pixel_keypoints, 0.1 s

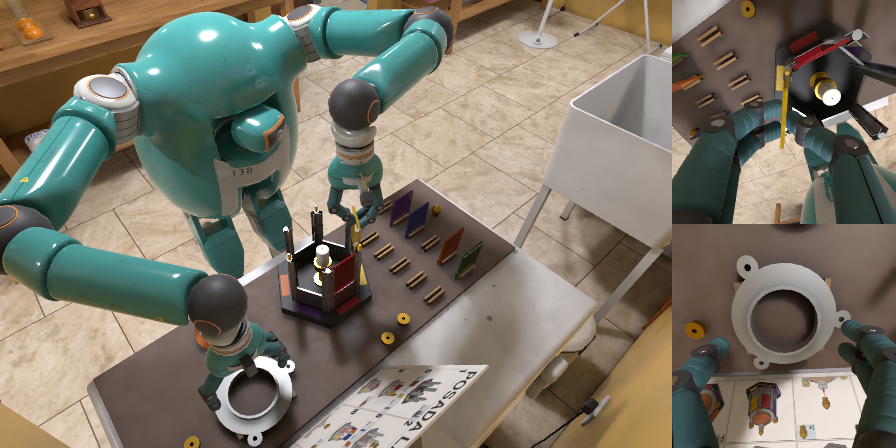R -144 253 702, 0 66 75, 76 -48 43, 104, tips 0 -61 145, 12 60 147, -12 60 147. L 37 -11 783, 5 67 74, -98 16 -8, 0, tips 0 8 145, 12 -7 146, -12 -7 146. Base. Camera 777, 0 -67 -74

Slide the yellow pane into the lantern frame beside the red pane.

R398680500377768499443694502t500500501i500500500m500500501 L517437535514508531523506531t500471481i500522487m500523487 B500500500
